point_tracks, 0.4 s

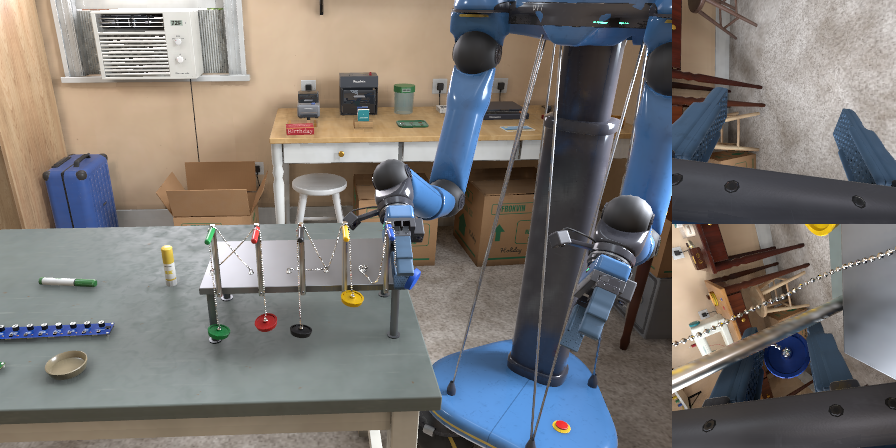R 119 92 958, 3 83 -56, -2 56 83, 39. L 380 174 843, -48 83 -28, 12 38 92, 94. Camera 636, 0 -92 -40
0: (395.9, 219.2, 1.025)
1: (404.5, 266.7, 0.933)
2: (400.4, 283.0, 0.983)
10: (605.3, 268.9, 0.877)
11: (569.1, 341.4, 0.895)
12: (590.5, 327.0, 0.791)

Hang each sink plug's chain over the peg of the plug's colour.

0: (395.8, 219.3, 1.025)
1: (404.8, 264.6, 0.927)
2: (399.8, 284.9, 0.988)
